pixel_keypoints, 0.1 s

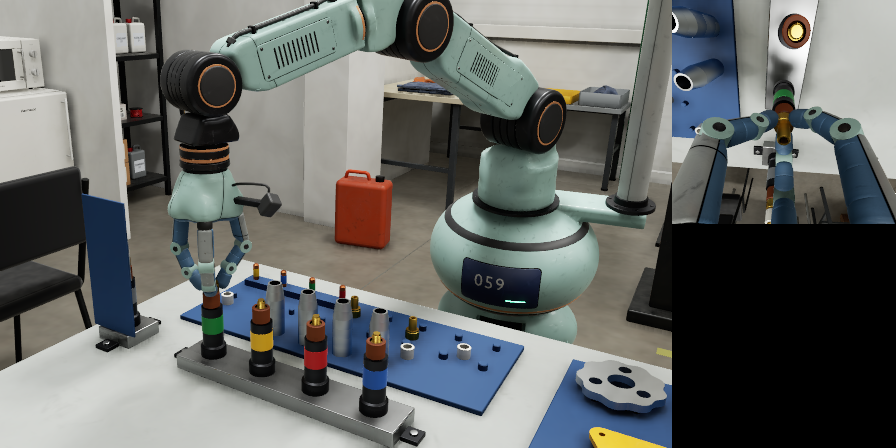R -161 74 853, -2 95 32, -81 17 -56, 12, tips 0 -15 145, 13 7 146, -12 7 146. Base. Camera 469, 2 -95 -32

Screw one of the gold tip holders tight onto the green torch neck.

R371449499386582491364584506t500520488i473485480m526485480 B500500500
